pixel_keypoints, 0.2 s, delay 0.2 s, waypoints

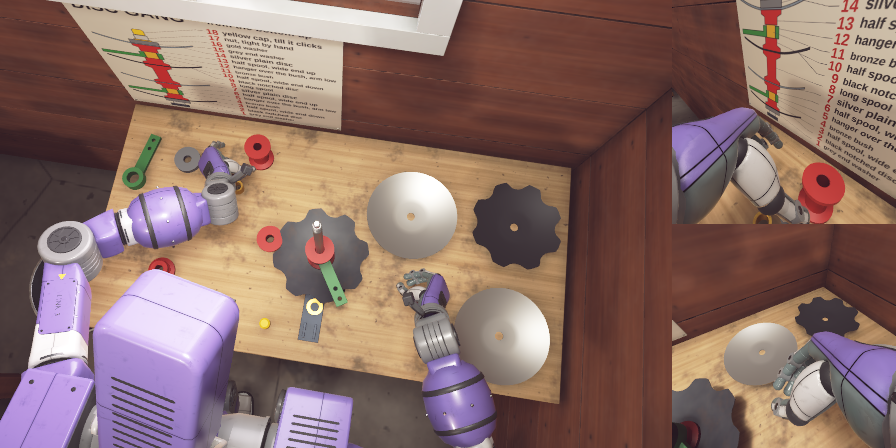R 150 127 1170, -52 -7 85, 76 -50 42, 9, tips 16 35 123, 23 59 124, 6 59 124, -10 40 65. L -238 -159 1299, 36 -21 91, 77 62 -16, 55, tips 15 1 125, 15 -95 125, 7 -43 74, -10 -41 66. Base. Camera 1349, 0 -26 -97

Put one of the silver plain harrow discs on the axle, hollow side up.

R622631493578610494591603497t499497501i500503501m500501501r500500500 L371409500410412500389387499t500500500i500500500m500500500r500500500 B499500500
